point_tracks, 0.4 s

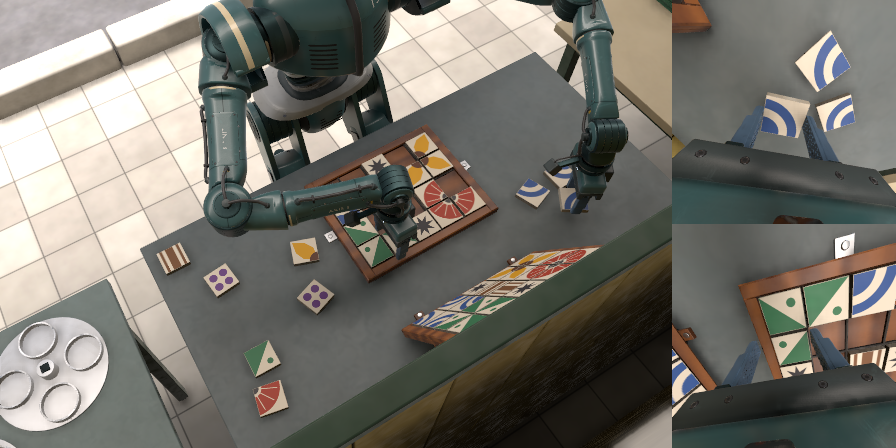R 115 33 1321, 4 50 87, -51 -74 44, 70. L 515 -60 1351, 5 50 86, 6 -86 50, 55. Base. Camera 1220, -3 -50 -87
0: (391.8, 209.5, 1.217)
1: (401.3, 255.0, 1.301)
2: (378.0, 222.9, 1.341)
10: (590.5, 162.8, 1.247)
11: (571.5, 180.9, 1.370)
12: (576.0, 210.2, 1.332)
base: (0.000, 0.000, 0.000)

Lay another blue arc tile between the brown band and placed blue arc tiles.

0: (360.5, 235.2, 1.192)
1: (372.2, 279.9, 1.276)
2: (349.3, 246.4, 1.316)
10: (538.4, 160.8, 1.254)
11: (522.1, 180.5, 1.374)
12: (529.0, 206.4, 1.340)
